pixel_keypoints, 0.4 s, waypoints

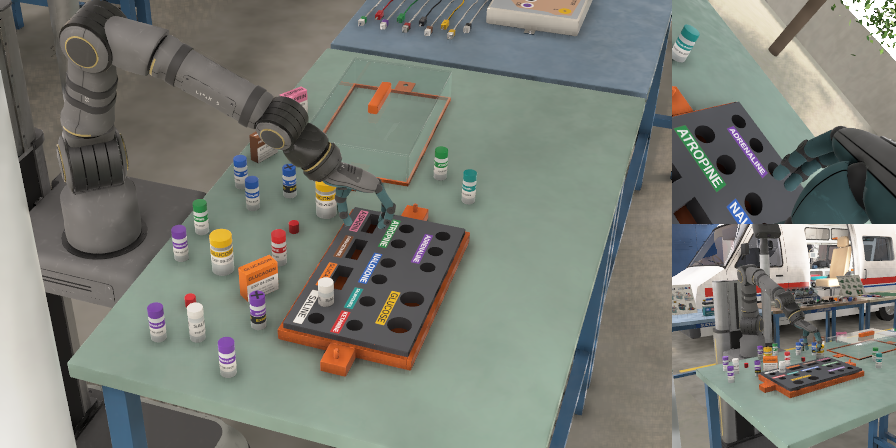R 46 -8 1771, 10 80 59, 99 -1 -17, 41, tips 13 13 105, 18 66 106, 4 66 105. Camera 1120, -1 -82 -58

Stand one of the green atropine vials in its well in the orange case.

R572323570553415566592414569t500500500i500500500m500500500
